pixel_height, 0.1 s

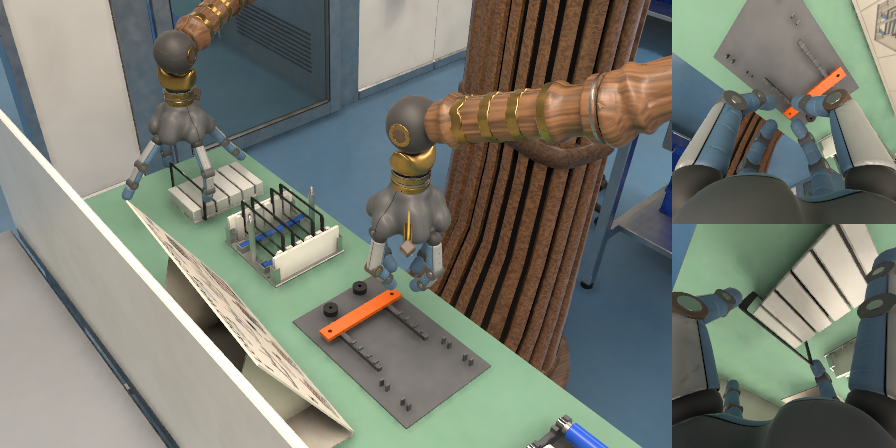R -323 844 1245, -5 100 -3, 63 0 -77, 146, tips 0 -86 179, 136 0 166, 0 80 179, -136 0 166. L 109 780 868, 0 100 0, -77 0 -64, 37, tips 0 28 179, 28 0 179, 0 -28 178, -28 0 179. Base. Camera 928, 0 62 79, 100 0 0

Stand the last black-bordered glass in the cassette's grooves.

R186175089500500500485t500505500i500500500m500493500r507500505 L403272148500500500501t500500500i499500500m500500500r500500500 B500500500
